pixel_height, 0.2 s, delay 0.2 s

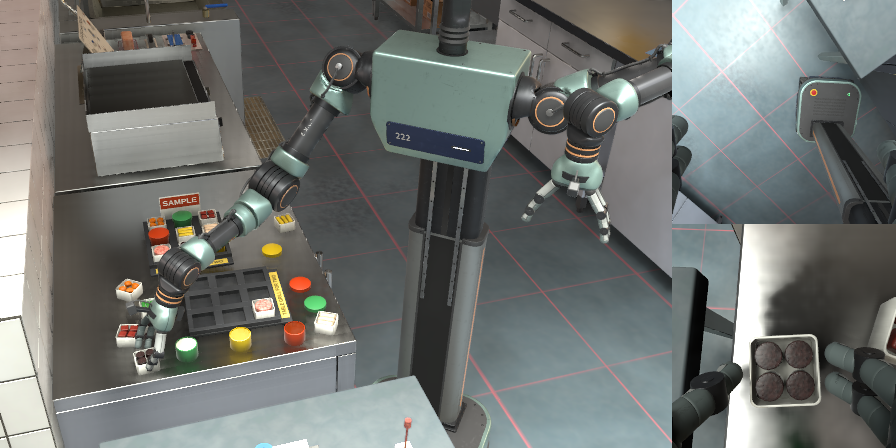R -408 1186 1272, -37 91 -16, -39 0 92, 57, tips 0 -38 145, 12 36 147, -12 37 147. L 456 784 1215, 0 100 0, -91 0 40, 126, tips 0 75 145, 12 -74 147, -12 -74 147. Base. Camera 1226, 1 55 84, 100 -2 0

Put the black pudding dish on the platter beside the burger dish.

R146355032500500500476t500508499i500493499m500493499 L565223442500500500500 B500500500
